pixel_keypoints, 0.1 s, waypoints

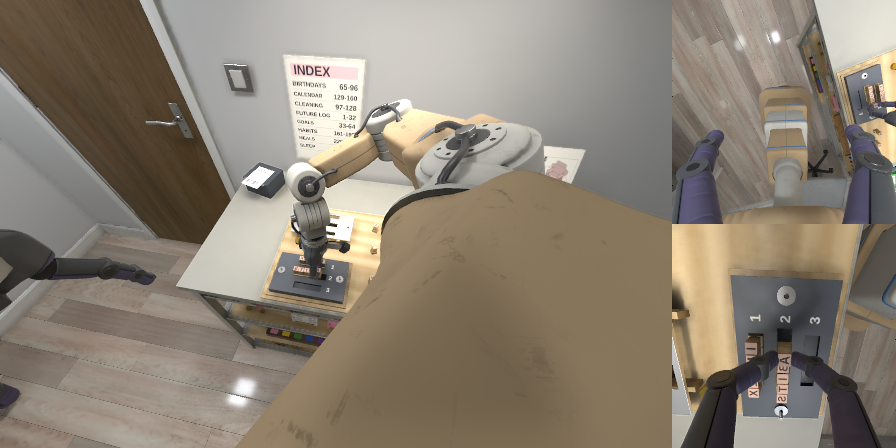R -52 130 700, 0 64 77, -18 75 -63, 8, tips 0 -12 146, 0 13 147. L -288 118 278, 0 64 77, 50 -66 56, 126, tips 0 75 146, 0 -74 147. Base. Head -60 50. Camera 698, 0 -64 -77

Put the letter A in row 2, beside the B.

R478529506481562499480570507t500514494i500480491 L132579501307578500168753501 B500500500 E501500
